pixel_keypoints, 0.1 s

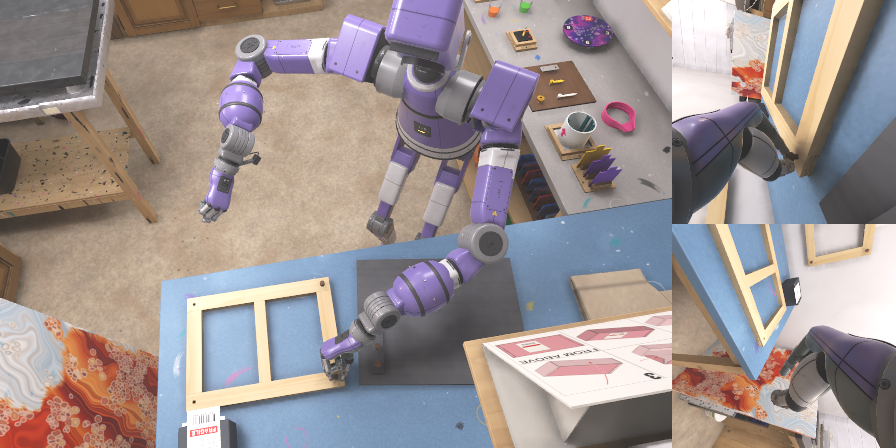R -355 -31 1262, -67 46 58, 16 85 -50, 13, tips 15 27 124, 15 66 126, 6 43 74, -10 41 65. L 1 379 1155, -1 95 31, 100 3 -4, 1, tips 15 -36 124, 16 -59 125, 7 -45 63, -10 -43 56. Base. Camera 1230, -4 -50 -87

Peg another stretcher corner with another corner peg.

R393449500370476498370487502t500499500i500500500m500499499r500500499 L500663504502726504497726504t502484495i503516494m500500501r500500500 B500500500
